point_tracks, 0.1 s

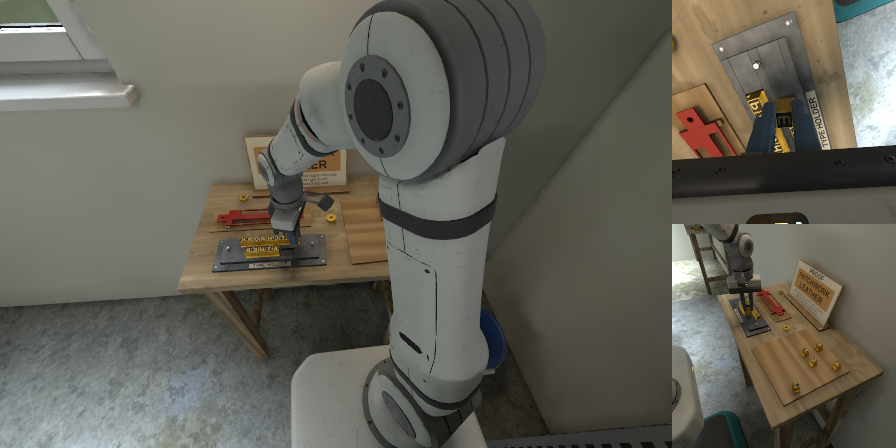R -104 32 677, 0 65 76, -17 75 -64, 15. Camera 1419, 0 -65 -76
0: (287.4, 202.2, 0.586)
1: (295.6, 230.4, 0.688)
2: (291.9, 241.4, 0.666)

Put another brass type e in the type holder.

0: (277.3, 207.4, 0.597)
1: (285.2, 236.6, 0.695)
2: (284.6, 243.0, 0.682)
